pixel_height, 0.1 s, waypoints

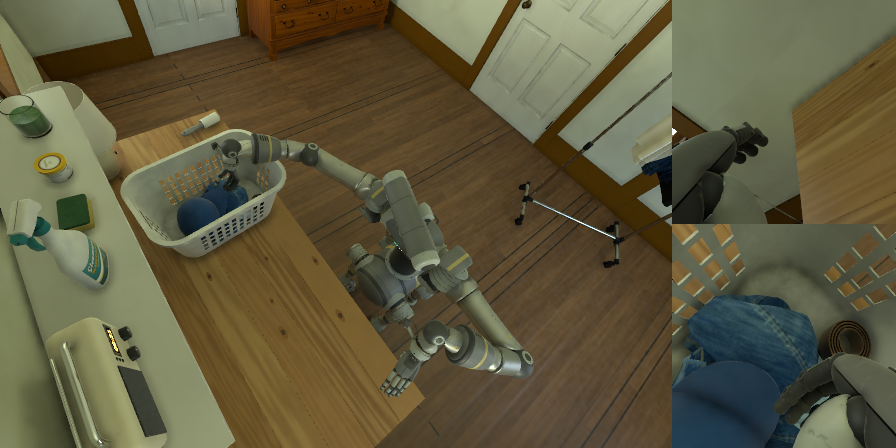R -324 1130 801, -56 64 -52, 47 77 44, 38, tips 13 13 105, 17 64 105, 4 64 105, -10 64 102, -24 64 92. L 338 1077 99, -11 99 -13, 62 17 77, 81, tips 13 31 89, 18 -110 89, 3 -111 90, -11 -111 87, -25 -104 72. Camera 1347, 12 86 50, 99 -14 0

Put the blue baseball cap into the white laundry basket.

R221177264497500503512t500493500i500507500m500507500r500507500l500509500 L392370270500500500500t500500500i500500500m500500501r500501501l500499498
